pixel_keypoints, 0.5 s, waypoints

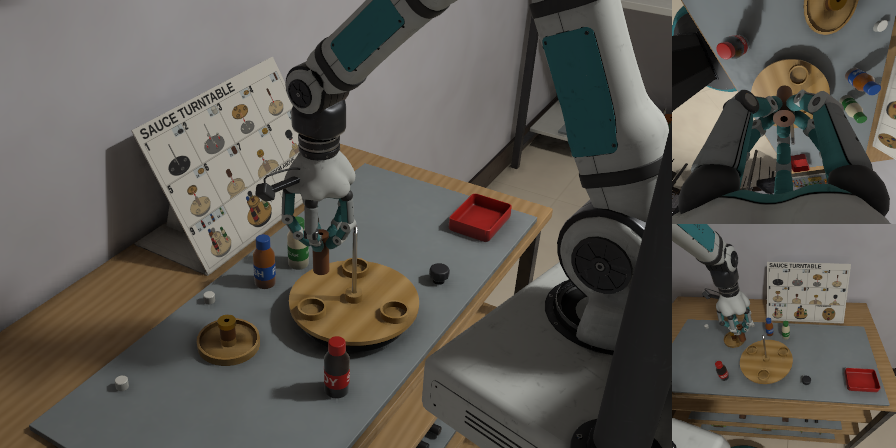R -23 19 1260, 1 83 55, 25 -53 81, 18, tips 0 -18 146, 17 -5 147, 11 14 146, -10 13 146, -17 -5 147. Base. Camera 931, 0 -84 -55

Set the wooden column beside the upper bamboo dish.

R446528515447629519450615509t500514492i478504487m488485488r513485488l522504487 B500500500
